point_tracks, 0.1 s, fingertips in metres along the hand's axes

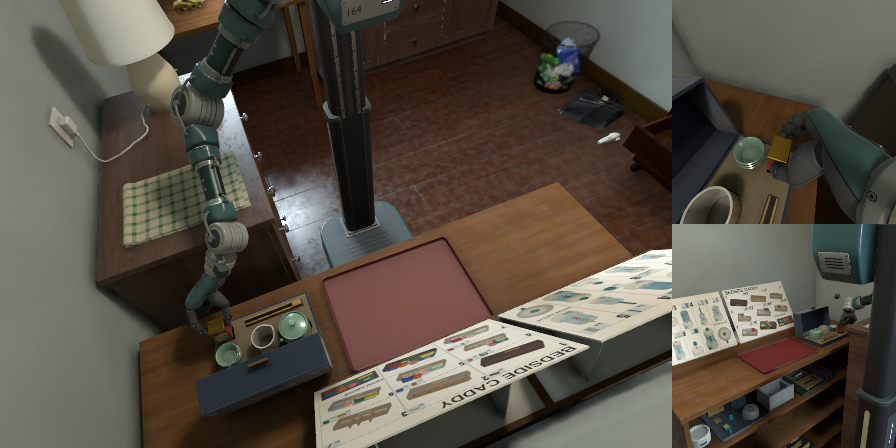R -285 243 875, 27 88 39, -93 34 -11, 36, tips 14 20 124, 24 71 125, 7 71 126, -10 43 56, -22 42 51. Base. Camera 902, -11 -57 -81
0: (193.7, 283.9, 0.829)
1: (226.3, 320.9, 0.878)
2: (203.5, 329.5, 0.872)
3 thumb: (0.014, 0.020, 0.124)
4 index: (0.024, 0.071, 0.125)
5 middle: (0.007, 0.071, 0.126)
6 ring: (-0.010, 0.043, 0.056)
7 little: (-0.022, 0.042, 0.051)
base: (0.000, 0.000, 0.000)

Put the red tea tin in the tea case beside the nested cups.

0: (194.2, 285.0, 0.830)
1: (223.7, 322.6, 0.880)
2: (207.0, 329.0, 0.875)
3 thumb: (0.014, 0.030, 0.122)
4 index: (0.023, 0.066, 0.125)
5 middle: (0.006, 0.065, 0.124)
6 ring: (-0.010, 0.043, 0.055)
7 little: (-0.021, 0.041, 0.051)
